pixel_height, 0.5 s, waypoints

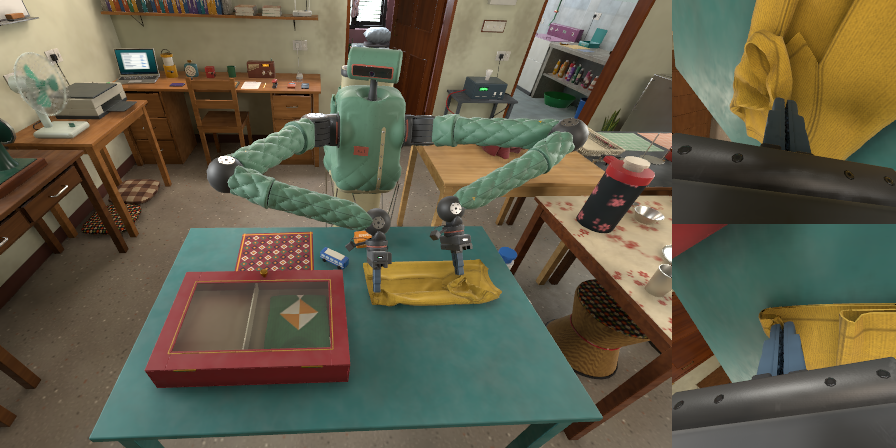R 152 783 648, 3 80 -60, -4 60 80, 3. L 434 774 718, 16 76 -62, -20 64 74, 2. Base. Camera 813, 2 63 78, 100 -3 0

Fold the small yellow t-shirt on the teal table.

R375285027493500499503 L458269036499500499501 B500500500
